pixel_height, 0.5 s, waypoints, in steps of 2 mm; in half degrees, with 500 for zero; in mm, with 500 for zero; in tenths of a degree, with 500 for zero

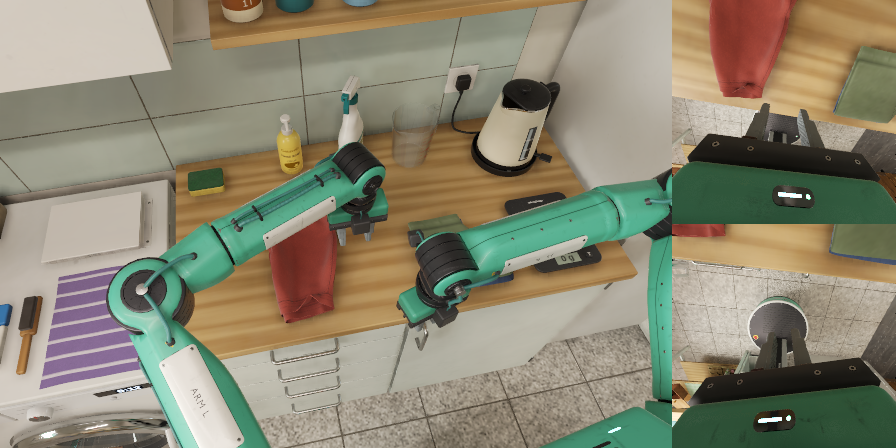R 148 787 323, 0 100 0, 89 0 46, 22. L 25 786 504, -1 100 1, 98 0 21, 42. Base. Camera 1871, -1 83 56, 100 2 0

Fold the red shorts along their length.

R424319542500500500500 L335256519502567504500 B500500500
